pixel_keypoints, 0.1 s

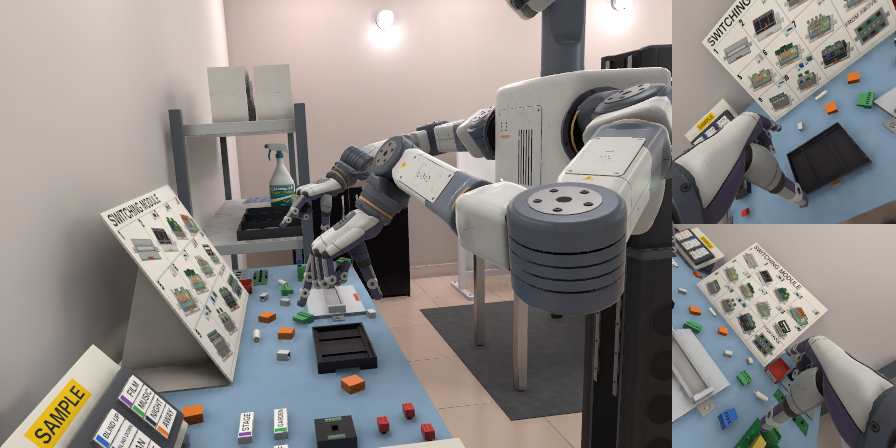R -73 12 1175, -27 96 -2, -80 -24 -55, 72, tips 15 -12 123, 16 105 124, 6 44 74, -10 40 66, -21 39 60. L 5 112 771, 6 98 17, 99 -8 10, 72, tips 15 12 123, 16 -106 124, 6 -44 74, -10 -40 66, -22 -39 60. Base. Camera 351, -6 -98 -18

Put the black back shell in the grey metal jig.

R484459516484537510456523511t500500500i500500500m500500500r500500500l499500501 L501530524532636523478644524t500500500i500500500m500500500r500500500l501500500 B500500500
